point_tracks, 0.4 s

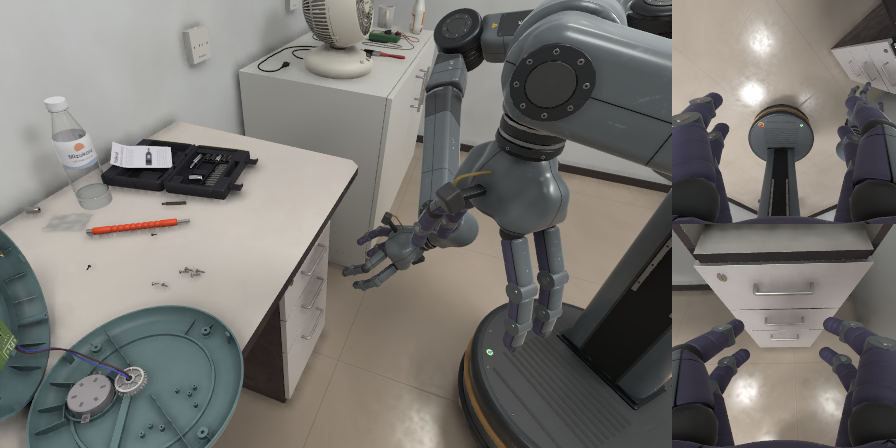R 63 96 983, -72 35 60, 34 -58 74, 100, tips 22 -59 176, 22 59 176, -22 59 176, -22 -59 176. L 172 64 479, -5 78 63, -43 -59 69, 151, tips 22 88 176, 22 -88 176, -22 -88 176, -22 88 176. Camera 798, 5 -78 -63
0: (398.5, 246.1, 0.912)
1: (352.7, 277.0, 0.939)
2: (366.3, 246.1, 1.028)
3: (0.022, -0.059, 0.176)
4: (0.022, 0.059, 0.176)
5: (-0.022, 0.059, 0.176)
6: (-0.022, -0.059, 0.176)
10: (505.5, 195.3, 0.403)
11: (432.3, 233.0, 0.538)
12: (526.7, 328.4, 0.420)
13: (0.022, 0.088, 0.176)
14: (0.022, -0.088, 0.176)
15: (-0.022, -0.088, 0.176)
16: (-0.022, 0.088, 0.176)

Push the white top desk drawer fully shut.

done
